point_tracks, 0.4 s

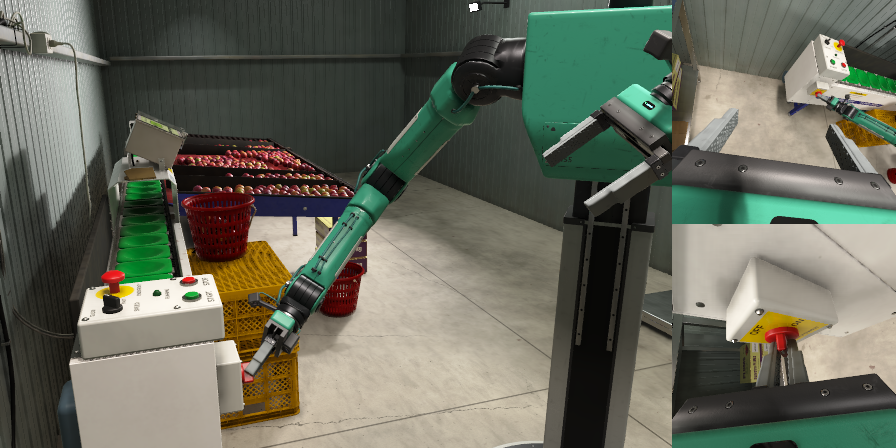R -171 297 1176, -49 66 -57, -19 55 81, 10. L 283 -55 690, -75 59 30, -9 -54 84, 110. Camera 1316, -1 -96 -27
0: (282.4, 324.5, 1.244)
1: (250.9, 367.1, 1.164)
2: (249.8, 372.3, 1.188)
10: (667.6, 111.6, 0.654)
11: (552.2, 152.8, 0.744)
12: (599.7, 204.9, 0.635)

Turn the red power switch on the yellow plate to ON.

0: (281.7, 331.7, 1.264)
1: (250.3, 366.3, 1.170)
2: (250.1, 372.6, 1.182)
10: (668.1, 111.7, 0.654)
11: (552.6, 152.7, 0.744)
12: (600.1, 204.7, 0.635)
